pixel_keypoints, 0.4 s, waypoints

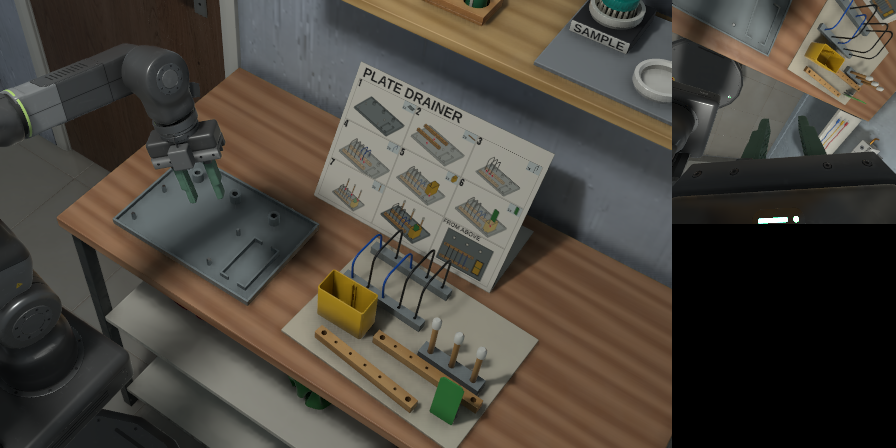R -215 -52 1414, 23 76 60, 97 -15 -19, 36. Base. Camera 1429, 4 -64 -77

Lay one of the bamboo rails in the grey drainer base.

R343391478351456499381465494 B500500500
